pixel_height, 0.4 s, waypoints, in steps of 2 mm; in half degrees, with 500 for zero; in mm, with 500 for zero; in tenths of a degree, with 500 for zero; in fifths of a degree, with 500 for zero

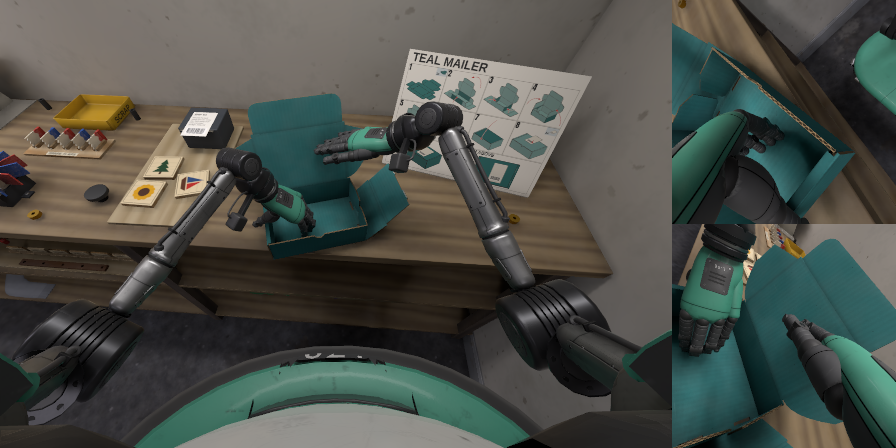R 45 436 437, -12 99 8, -86 -15 49, 28, tips 56 104 74, 27 144 97, 4 150 106, -15 142 101, -39 123 86. L -126 546 361, -28 95 13, -96 -29 4, 96, tips 16 20 120, 19 -99 126, 4 -99 125, -12 -96 122, -28 -97 106. Base. Head -1 55. Camera 1438, 0 82 57, 100 0 0

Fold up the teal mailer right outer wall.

R373181504499497501501t501500500i500500500m500503496r496504493l500500500 L285232439499501501493t499480506i502502501m500500500r500500500l500499499 B500500500
